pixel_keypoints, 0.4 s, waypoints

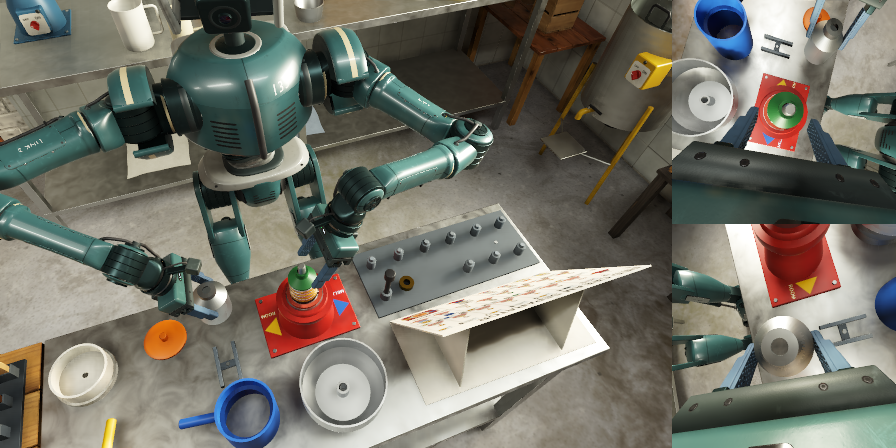R -271 157 920, 46 41 79, 29 77 -57, 72. L -49 83 849, -43 67 60, -38 -74 55, 69. Base. Camera 926, 1 -60 -80

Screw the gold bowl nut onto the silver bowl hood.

R339526405388544405383598403 L549483530520527530546566546 B500500500
